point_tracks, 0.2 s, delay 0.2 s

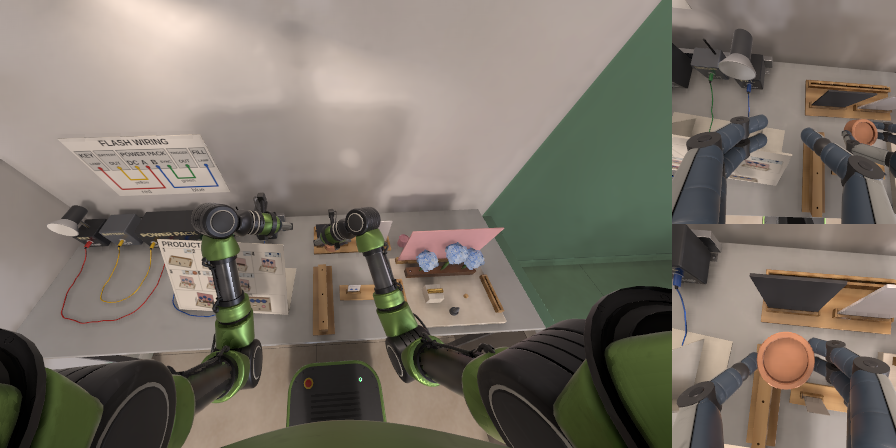R -16 65 810, -9 27 96, 97 -20 15, 50, tips 0 -33 145, 12 34 147, -12 34 147. L -190 14 703, -1 11 99, 100 -3 1, 36, tips 0 27 145, 12 -26 146, -12 -26 146. Base. Camera 1669, 0 -60 -80
0: (333.4, 233.6, 0.695)
1: (321.1, 243.1, 0.805)
2: (339.8, 239.1, 0.815)
3: (0.000, -0.033, 0.145)
4: (0.012, 0.034, 0.147)
5: (-0.012, 0.034, 0.147)
10: (262.4, 223.3, 0.583)
11: (283.3, 227.3, 0.703)
12: (265.4, 227.9, 0.702)
13: (0.000, 0.027, 0.145)
14: (0.012, -0.026, 0.146)
15: (-0.012, -0.026, 0.146)
base: (0.000, 0.000, 0.000)

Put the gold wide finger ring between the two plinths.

0: (333.7, 233.7, 0.695)
1: (323.2, 242.7, 0.806)
2: (338.1, 239.5, 0.814)
3: (0.000, -0.014, 0.140)
4: (0.012, 0.017, 0.143)
5: (-0.012, 0.016, 0.143)
10: (262.6, 223.3, 0.583)
11: (283.5, 227.3, 0.703)
12: (265.6, 227.9, 0.702)
15: (-0.012, -0.025, 0.146)
base: (-0.051, -0.107, -0.005)
